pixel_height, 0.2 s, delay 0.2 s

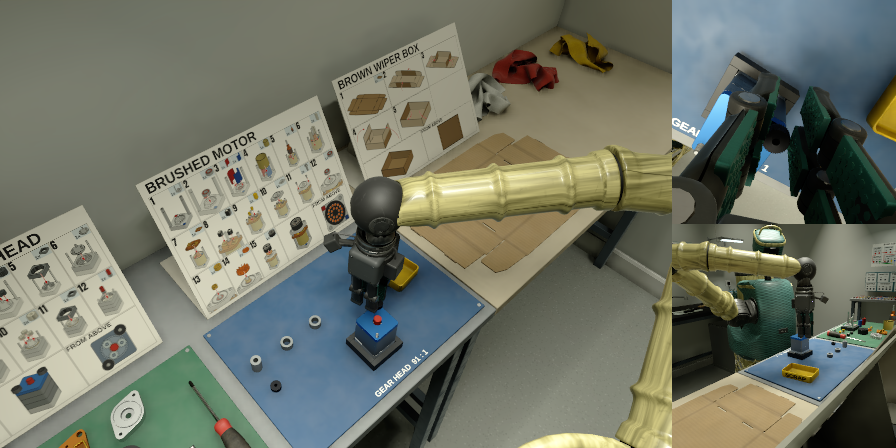R 68 777 535, -1 100 1, 53 0 85, 19. Camera 890, 1 74 67, 100 -1 0

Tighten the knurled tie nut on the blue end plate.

R373290112499572500495
